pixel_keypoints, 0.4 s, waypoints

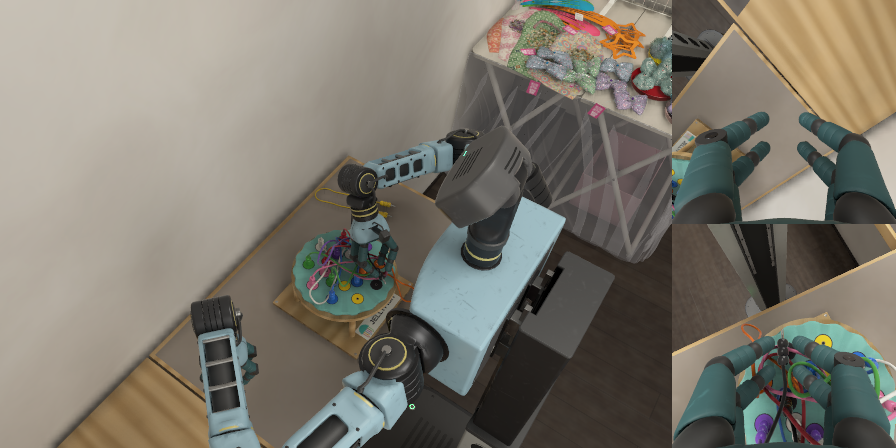R 96 98 1422, 22 87 44, -88 38 -30, 17, tips 19 -17 131, 19 16 131, -19 18 131, -19 -18 131. L -205 292 1203, 0 61 79, -98 15 -12, 30, tips 18 23 131, 19 -23 131, -19 -23 131, -19 23 131. Base. Camera 1360, 0 -61 -79

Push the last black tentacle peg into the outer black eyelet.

R528496508545561503534567505t500504500i500495500m500495500r500505500 L386678500i500500500m500500500r500500500 B500500500
